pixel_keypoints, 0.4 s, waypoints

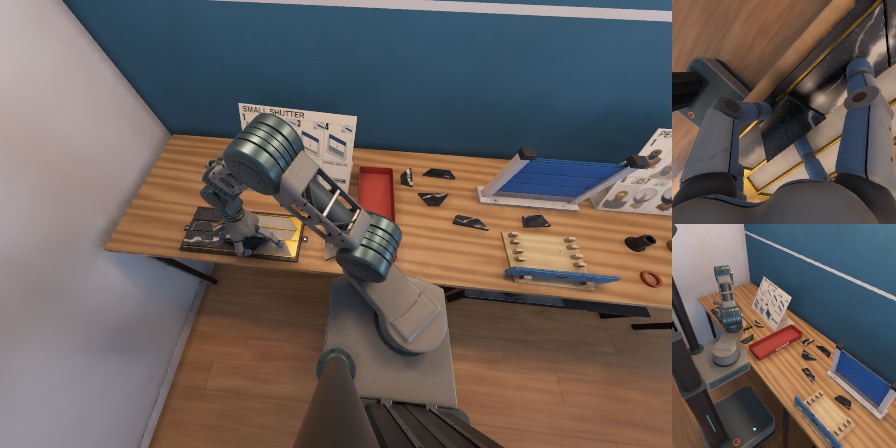R -299 63 790, -1 56 83, 10 -82 56, 51, tips 0 -36 158, 106 0 152, 0 34 158, -105 0 152. Base. Head 6 63. Camera 1534, 0 -45 -89

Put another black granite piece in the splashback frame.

R402499498413536511417515496t500504499i501500500m500493498r498500499 B500500500 E499500
